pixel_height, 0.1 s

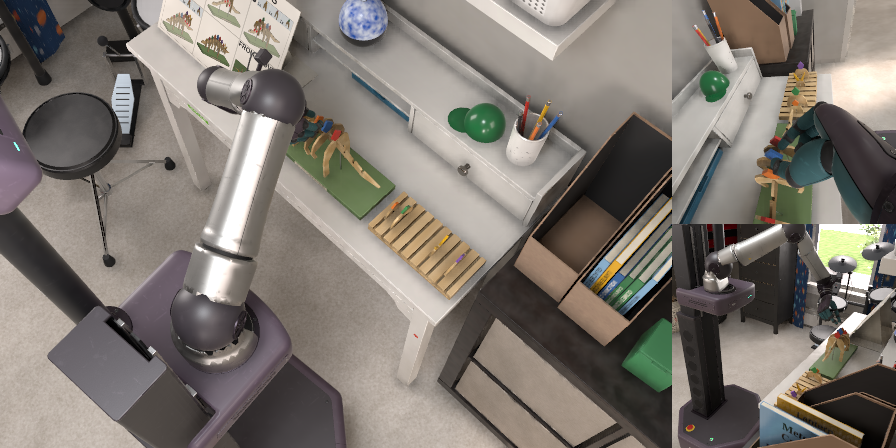R -62 1309 890, 53 70 47, 62 6 -79, 4, tips 15 33 124, 16 61 125, 6 44 71, -10 40 65, -22 39 58. Base. Camera 1509, -1 90 44, 100 1 0

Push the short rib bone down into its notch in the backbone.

R335142186501500503501t500500500i500500500m500500501r500500501l501500501 B500500500
